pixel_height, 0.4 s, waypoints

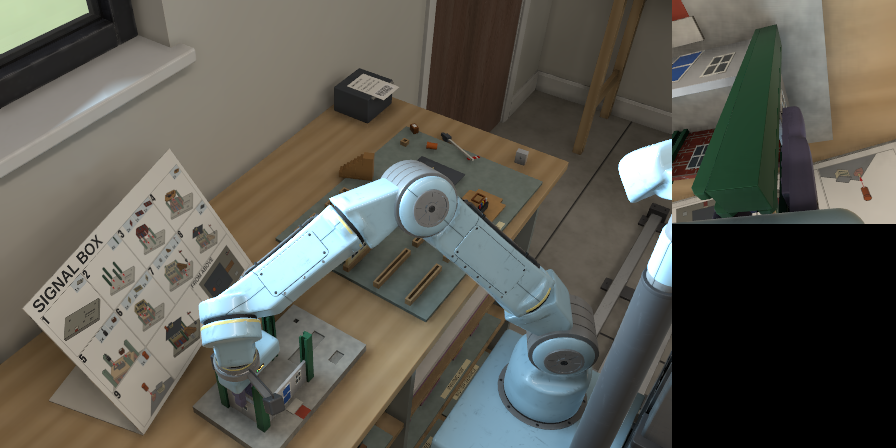R -155 983 652, 0 100 1, -58 1 -81, 13. Base. Camera 1062, 0 68 73, 100 0 0

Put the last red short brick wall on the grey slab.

R247369137500505500500
